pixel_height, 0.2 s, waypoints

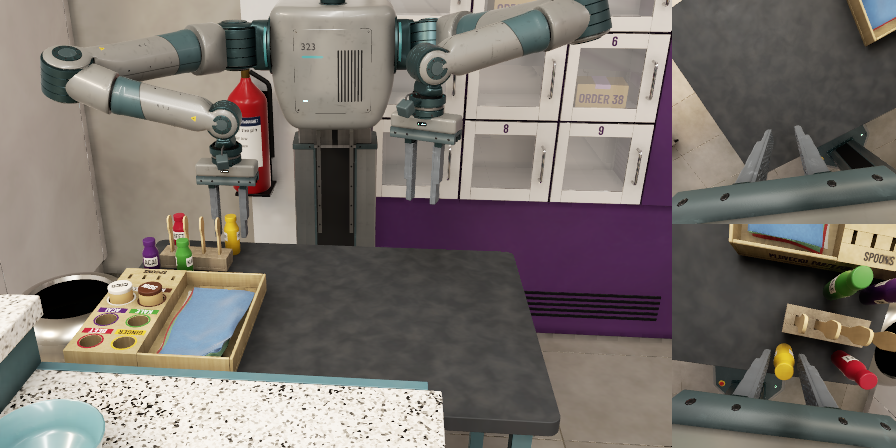R -241 675 1457, -1 100 0, -100 -1 9, 47. L 168 532 1311, -1 100 -1, -90 0 44, 38. Base. Camera 731, 0 41 91, 100 1 0

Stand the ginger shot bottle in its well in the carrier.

R231231051500500500497 L422194199501499500500 B500500500
